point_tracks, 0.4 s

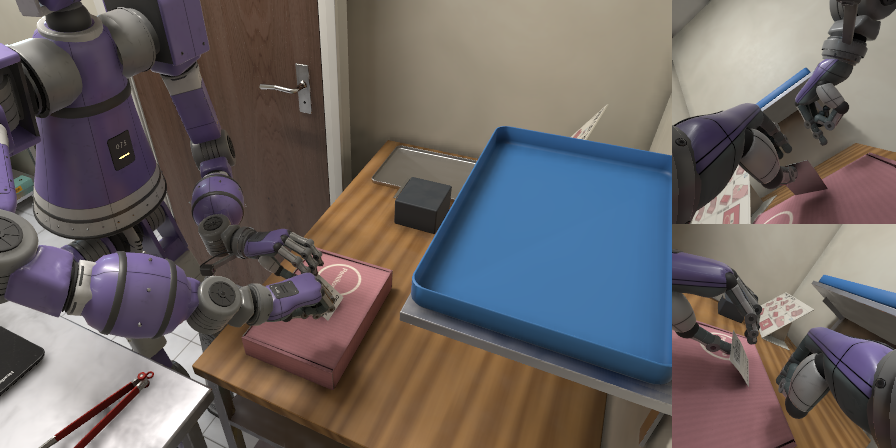R -31 160 921, 41 57 71, 78 -63 6, 0, tips 21 44 80, 17 48 124, 6 43 74, -10 40 66. L -57 101 982, 77 64 0, -43 53 73, 20, tips 15 -24 124, 21 -60 126, 4 -59 125, -13 -71 122. Base. Camera 818, -4 -79 -62
0: (286.1, 278.7, 0.836)
1: (313.4, 315.3, 0.921)
2: (322.0, 308.2, 0.922)
3: (0.021, 0.044, 0.080)
4: (0.017, 0.048, 0.124)
5: (0.006, 0.043, 0.074)
6: (-0.010, 0.040, 0.066)
10: (257.0, 236.0, 0.982)
11: (301.2, 280.4, 0.996)
12: (309.4, 270.9, 0.967)
13: (0.015, -0.024, 0.124)
14: (0.021, -0.060, 0.126)
15: (0.004, -0.059, 0.125)
16: (-0.013, -0.071, 0.122)
base: (0.000, 0.000, 0.000)

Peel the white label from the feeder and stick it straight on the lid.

0: (291.0, 280.5, 0.841)
1: (316.3, 315.0, 0.929)
2: (324.2, 307.2, 0.932)
5: (0.006, 0.044, 0.075)
10: (258.9, 235.6, 0.983)
11: (302.1, 281.2, 0.995)
12: (311.5, 270.3, 0.969)
13: (0.015, -0.025, 0.124)
14: (0.021, -0.060, 0.125)
15: (0.004, -0.059, 0.126)
base: (0.000, 0.000, 0.001)
